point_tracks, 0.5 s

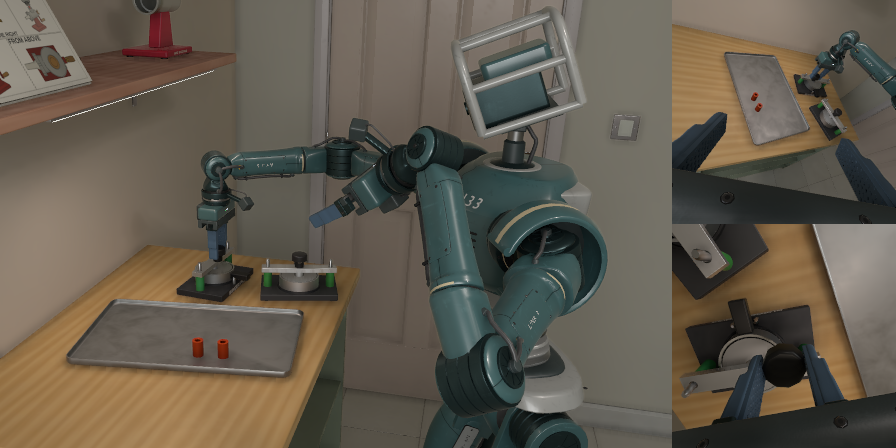R -282 64 1665, -3 94 33, -25 31 -92, 38. L 8 -36 1095, -60 29 75, 58 -49 65, 110. Base. Camera 737, 4 -94 -33
0: (215.7, 201.7, 1.626)
1: (221.6, 245.7, 1.692)
2: (211.9, 254.0, 1.639)
10: (390.4, 174.1, 1.005)
11: (363.0, 181.5, 1.137)
12: (315.2, 220.1, 1.052)
base: (0.000, 0.000, 0.000)

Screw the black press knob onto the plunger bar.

0: (211.8, 191.0, 1.677)
1: (216.1, 234.0, 1.742)
2: (209.7, 241.6, 1.692)
10: (390.3, 174.1, 1.005)
11: (363.0, 181.5, 1.137)
12: (315.1, 220.2, 1.052)
